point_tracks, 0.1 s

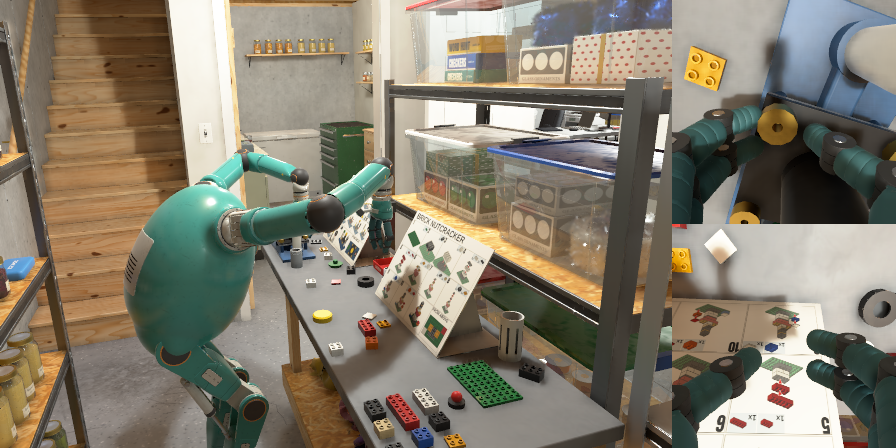R 138 67 1570, 3 96 29, -38 -25 89, 30, tips 0 -24 146, 12 23 147, -12 23 146. L -132 43 2085, 4 96 27, -85 18 -50, 27, tips 0 22 145, 12 -22 147, -12 -21 147. Base. Camera 683, -3 -96 -27
0: (380.5, 206.6, 1.536)
1: (384.6, 247.5, 1.548)
2: (376.9, 242.7, 1.593)
3: (0.000, -0.024, 0.146)
4: (0.012, 0.023, 0.147)
5: (-0.012, 0.023, 0.146)
10: (300.4, 204.7, 2.052)
11: (296.9, 234.9, 2.073)
12: (307.2, 232.7, 2.096)
13: (0.000, 0.022, 0.145)
14: (0.012, -0.022, 0.147)
15: (-0.012, -0.021, 0.147)
base: (0.000, 0.000, 0.000)

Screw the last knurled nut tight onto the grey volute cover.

0: (380.4, 206.6, 1.536)
1: (384.4, 247.5, 1.548)
2: (376.8, 242.6, 1.592)
10: (299.2, 205.0, 2.046)
11: (295.8, 235.2, 2.067)
12: (306.0, 233.1, 2.091)
14: (0.012, -0.021, 0.146)
